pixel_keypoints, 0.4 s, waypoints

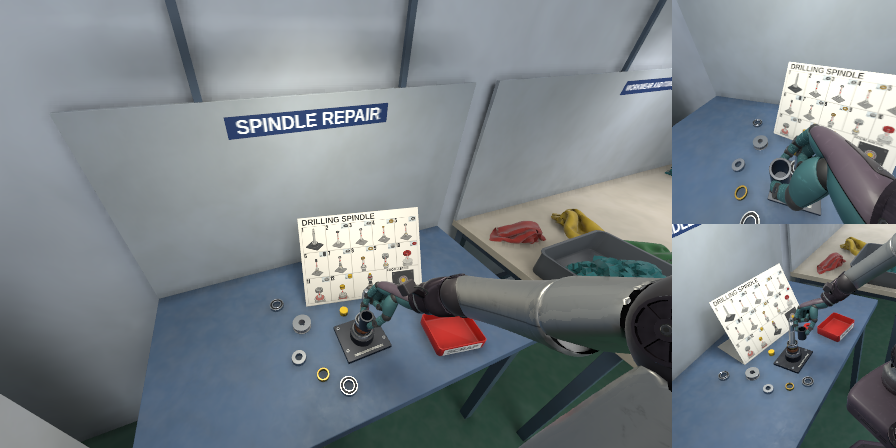R 76 224 650, -55 77 33, -31 -55 77, 17, tips 14 24 124, 15 67 125, 7 44 63, -10 42 56, -22 42 52. Base. Camera 765, 0 -81 -58

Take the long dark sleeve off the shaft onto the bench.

R568644554540694561536683542t502517496i502484495m500500501r500500500l501500500 B500500500
